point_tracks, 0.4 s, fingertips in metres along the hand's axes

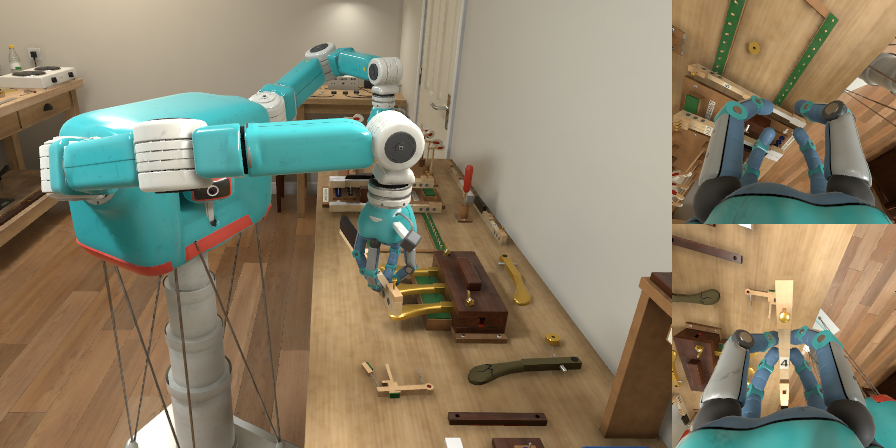R 69 83 771, -3 91 41, -86 -23 45, 15, tips 0 -14 122, 15 0 122, 0 15 122, -14 0 122. L 121 -190 1386, -1 91 41, -21 40 -89, 36, tips 0 25 123, 25 0 123, 0 -24 123, -24 0 123. Base. Camera 1460, 2 -91 -41
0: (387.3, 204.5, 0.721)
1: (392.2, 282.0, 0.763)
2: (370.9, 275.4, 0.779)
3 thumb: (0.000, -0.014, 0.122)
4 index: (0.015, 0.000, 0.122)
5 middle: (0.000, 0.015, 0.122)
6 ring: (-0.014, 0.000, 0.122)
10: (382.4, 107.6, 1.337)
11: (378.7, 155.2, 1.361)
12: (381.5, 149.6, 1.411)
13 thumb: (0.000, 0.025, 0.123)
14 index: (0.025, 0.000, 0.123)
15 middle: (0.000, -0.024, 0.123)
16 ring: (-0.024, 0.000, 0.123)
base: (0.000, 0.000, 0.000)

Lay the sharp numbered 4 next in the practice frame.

0: (387.5, 203.8, 0.722)
1: (387.7, 279.9, 0.767)
2: (375.5, 276.1, 0.776)
3 thumb: (0.000, -0.003, 0.116)
4 index: (-0.002, 0.000, 0.112)
5 middle: (0.001, 0.000, 0.114)
6 ring: (0.002, 0.000, 0.113)
10: (382.2, 107.5, 1.337)
11: (378.5, 155.2, 1.361)
12: (381.3, 149.5, 1.411)
base: (-0.017, -0.004, 0.061)
